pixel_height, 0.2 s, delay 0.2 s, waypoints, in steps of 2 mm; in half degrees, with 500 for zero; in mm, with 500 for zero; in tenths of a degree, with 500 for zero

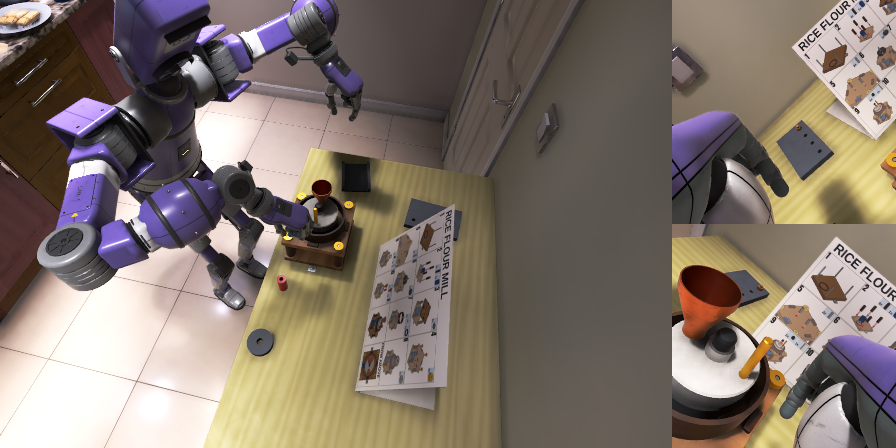R -91 752 471, 1 100 0, 100 -1 -4, 24, tips 15 19 124, 15 73 125, 6 43 72, -10 40 64. L 27 622 756, -1 100 1, -89 -1 46, 21, tips 15 -22 124, 15 -71 125, 6 -44 74, -10 -40 66. Base. Camera 1786, 1 83 55, 100 -1 0

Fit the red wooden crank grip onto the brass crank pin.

R280265488500500500499t500500501i500500501m500500502r500500503 L342113582500500500501t500500500i500500501m500500499r500500499 B500500500
